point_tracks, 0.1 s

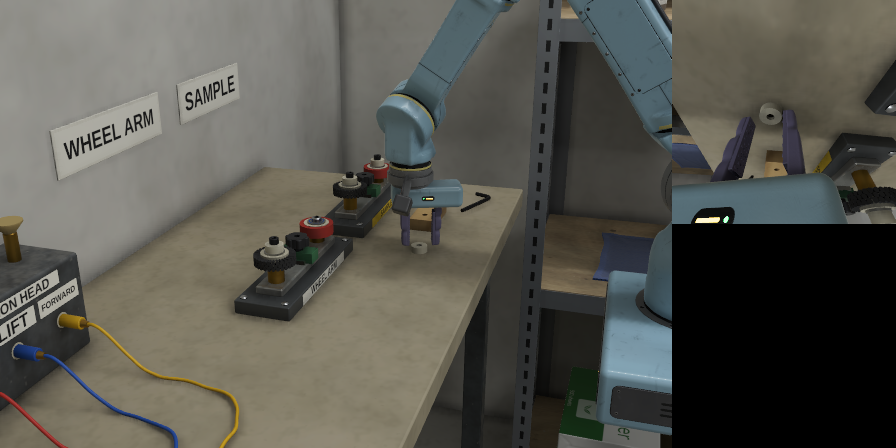R 114 20 1226, 2 93 36, -100 2 0, 34. Camera 1337, -3 -93 -36
0: (409.4, 161.4, 1.182)
1: (425.9, 235.2, 1.226)
2: (391.1, 236.1, 1.226)

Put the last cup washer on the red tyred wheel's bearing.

0: (409.5, 165.9, 1.185)
1: (425.9, 239.4, 1.228)
2: (391.1, 240.2, 1.228)
